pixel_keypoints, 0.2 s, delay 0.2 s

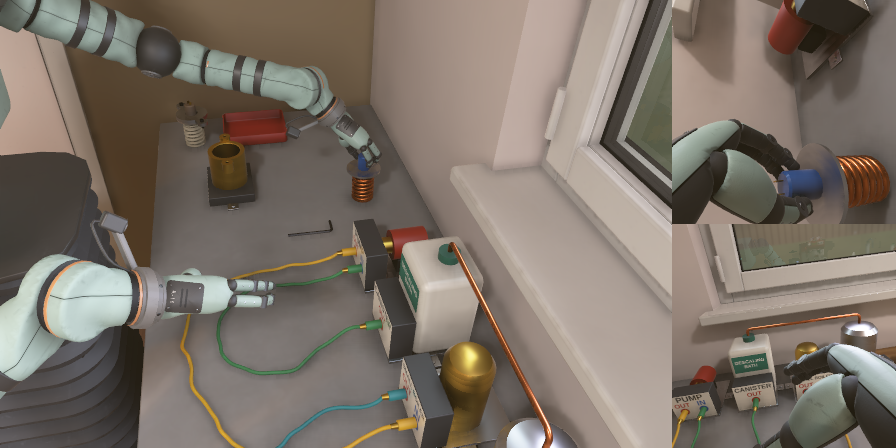R -131 75 708, 21 0 98, 97 15 -20, 81, tips 13 -10 103, 18 89 104, 3 90 105. L 59 -140 1201, 28 45 85, -79 -39 47, 23, tips 13 -21 105, 21 -56 106, 5 -57 105. Base. Camera 751, 1 -78 -63

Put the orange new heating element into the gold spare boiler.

R352605500360577500433597500 L512351500521398497532404504t501492498i499507499m500504499 B500500500
